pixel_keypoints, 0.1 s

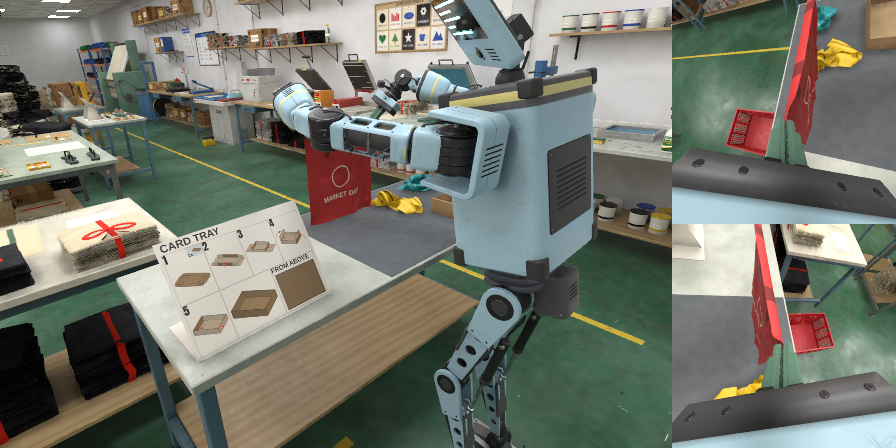R 142 -419 1667, -63 75 19, -61 -64 47, 2. L -102 -324 1481, 26 41 88, 61 63 -48, 2. Base. Camera 1474, -5 -92 -40

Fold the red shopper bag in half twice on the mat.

R552311500534347502533345499 L460335500472367502470365498 B500500500
